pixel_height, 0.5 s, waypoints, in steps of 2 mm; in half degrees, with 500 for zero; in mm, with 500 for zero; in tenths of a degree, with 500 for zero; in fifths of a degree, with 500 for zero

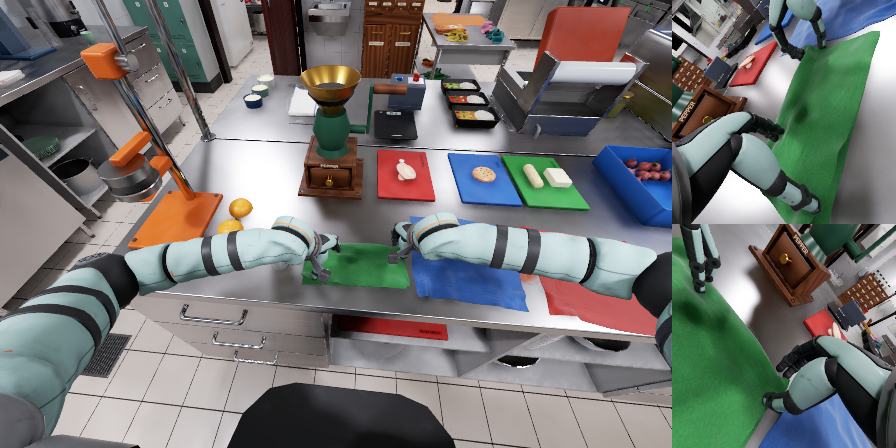R 155 540 370, 0 100 0, -13 0 99, 30, tips 13 18 105, 18 61 105, 3 61 105. L -28 549 340, -3 100 -4, -54 -5 -84, 81, tips 13 10 103, 18 -88 105, 3 -87 105. Base. Head 6 46. Camera 1424, -1 77 64, 100 1 0

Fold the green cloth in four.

R398241457500490500520t500490500i500510500m500510500 L326255452500504500474t500480501i500516501m500514500 B500500500 E501500
